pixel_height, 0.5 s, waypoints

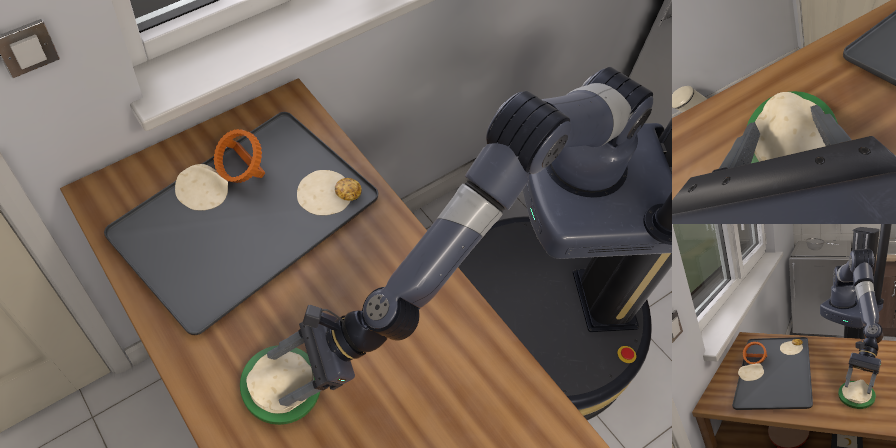R -94 1149 450, -78 59 -22, -28 -1 96, 72. Camera 1191, 0 84 55, 100 0 0

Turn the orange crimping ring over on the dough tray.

R277317106497490501538
